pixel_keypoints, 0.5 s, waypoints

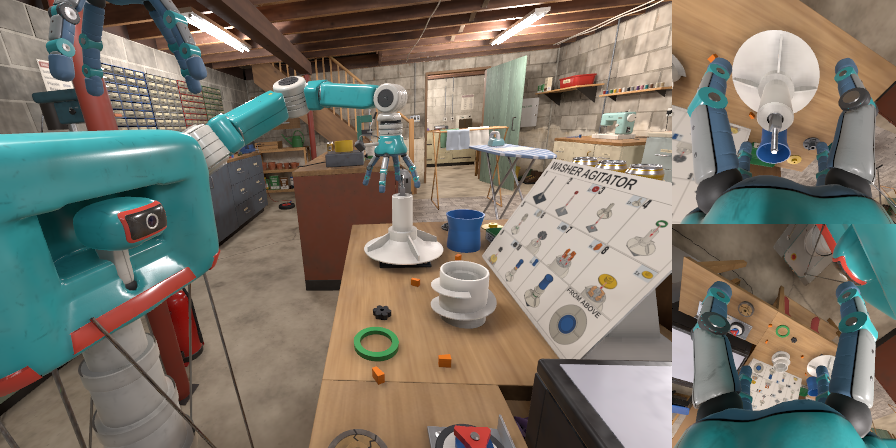R -202 -153 315, 7 95 30, 33 -31 89, 126, tips 0 -73 123, 72 0 123, 0 72 123, -72 0 123. L 149 -113 829, 6 94 34, -89 -10 44, 126, tips 0 72 124, 72 0 123, 0 -72 123, -72 0 123. Base. Camera 380, -8 -95 -30

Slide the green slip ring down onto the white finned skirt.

R270104499226264498358290499 L540360440516425467566437451t500501500i500500500m500500500r500500500 B500500499
